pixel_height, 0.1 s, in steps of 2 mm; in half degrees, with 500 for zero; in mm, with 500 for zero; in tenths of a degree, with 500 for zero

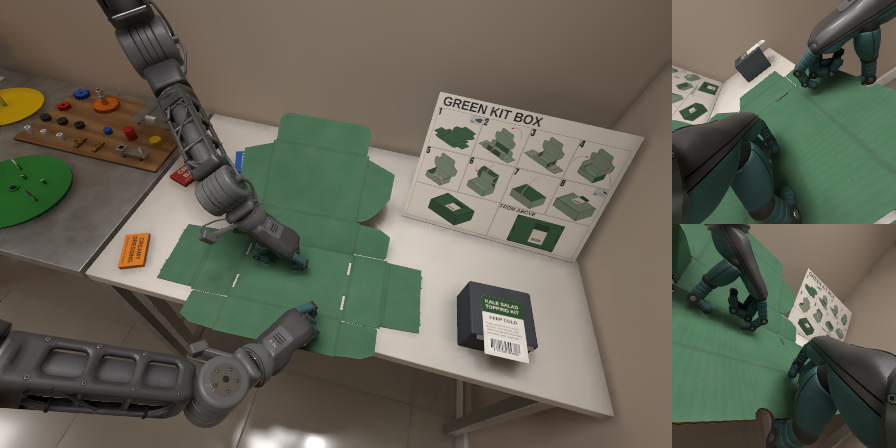R -28 657 230, 25 93 27, 63 -37 69, 30, tips 16 16 107, 16 78 108, 6 43 74, -10 40 66. L -80 655 378, 0 100 -1, -97 0 24, 31, tips 16 -16 107, 16 -78 108, 6 -44 74, -10 -40 66. Base. Camera 1455, 5 79 61, 100 -7 0

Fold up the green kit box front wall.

R299324409491489507501t500500499i500500500m500500500r500500500 L279265395501499500503t500502501i499499501m500501500r501500500 B500500500
